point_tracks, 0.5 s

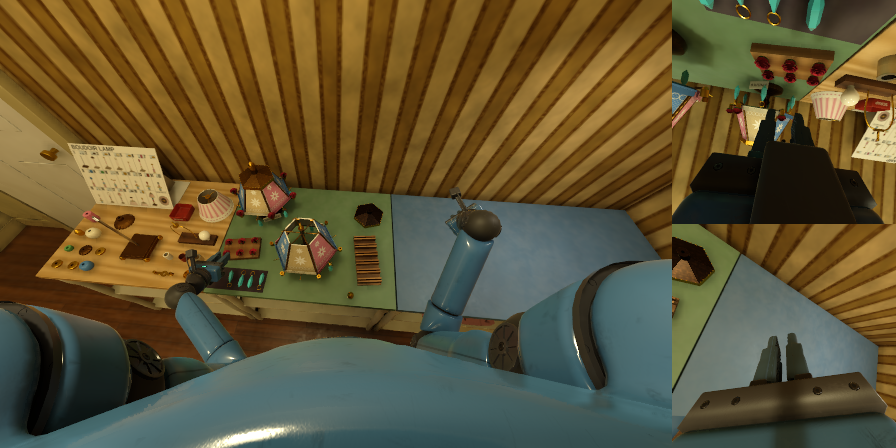R 401 -24 737, 28 -13 95, 75 -59 -30, 13. L -431 124 854, 8 -38 92, -100 -8 5, 25. Base. Camera 934, 0 -54 -84
0: (467.4, 219.9, 0.623)
1: (452.5, 218.7, 0.742)
2: (461.6, 212.8, 0.732)
10: (202.1, 274.1, 0.743)
11: (216.1, 255.0, 0.855)
12: (227.6, 256.1, 0.852)
base: (0.000, 0.000, 0.000)

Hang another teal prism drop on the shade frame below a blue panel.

0: (467.3, 219.8, 0.623)
1: (452.4, 218.7, 0.742)
2: (461.5, 212.7, 0.732)
10: (202.1, 273.9, 0.743)
11: (216.2, 254.9, 0.855)
12: (227.6, 256.0, 0.853)
base: (0.002, -0.034, 0.112)
